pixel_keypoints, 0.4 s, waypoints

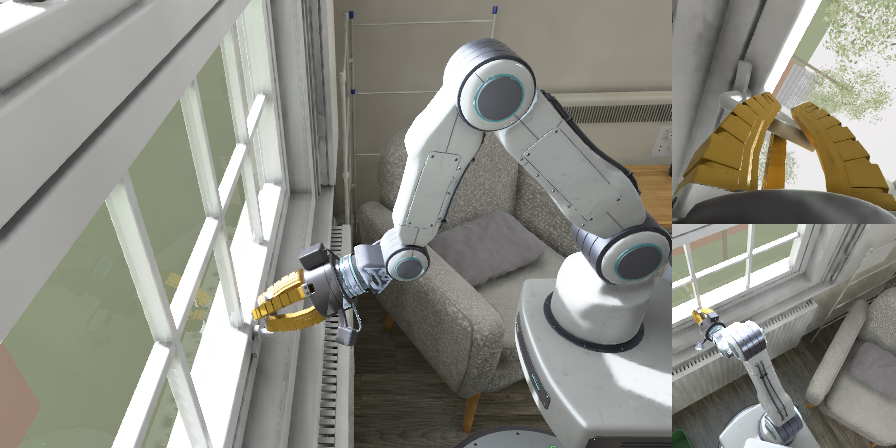R -116 142 813, -89 40 22, -30 -14 -94, 16. Camera 1614, -4 -82 -58

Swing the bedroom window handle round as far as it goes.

R494580513433623511423618520
